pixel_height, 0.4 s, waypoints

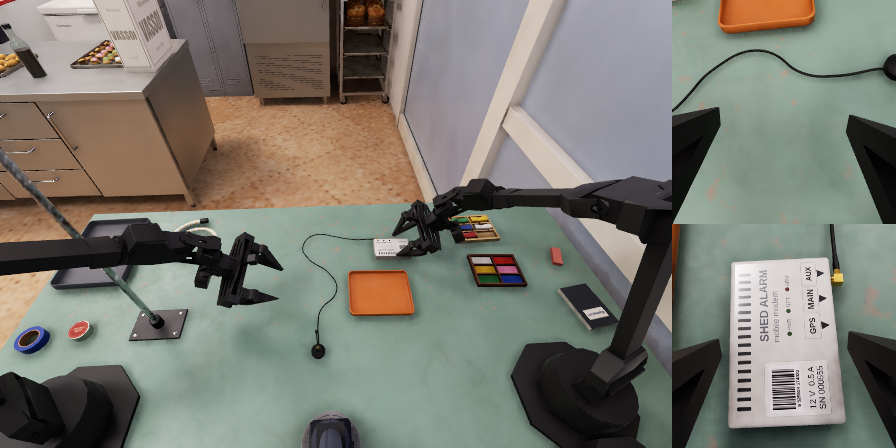R 169 637 523, -59 81 0, -2 -2 100, 66. L -133 572 360, 71 70 6, -6 15 -99, 66. Head -3 47. Camera 668, 0 73 68, 100 0 0

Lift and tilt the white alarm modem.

R397246019498500500500 L274282097500500500500 E499500
